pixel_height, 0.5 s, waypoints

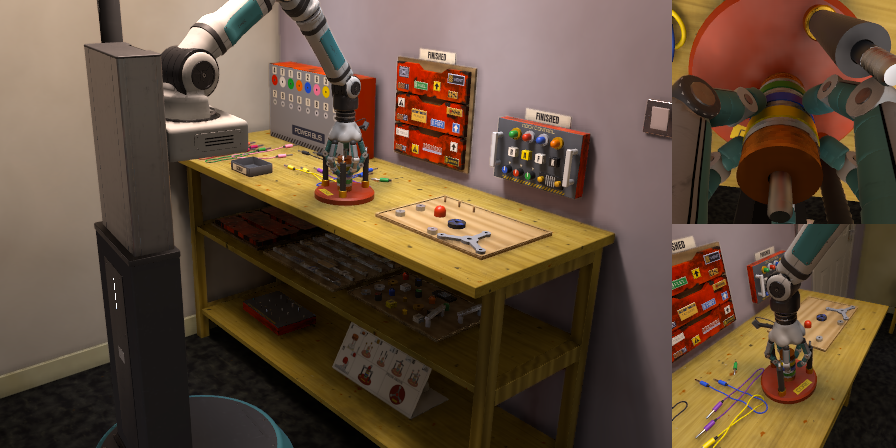R 33 611 2149, 0 100 0, -9 0 -100, 51, tips 0 -34 147, 33 -11 147, 20 27 146, -20 28 146, -32 -11 146. Base. Camera 704, 0 35 94, 100 -1 0

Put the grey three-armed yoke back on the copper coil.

R344137188500500500506t500496499i502499500m502503500r499502501l498499500 B500500500
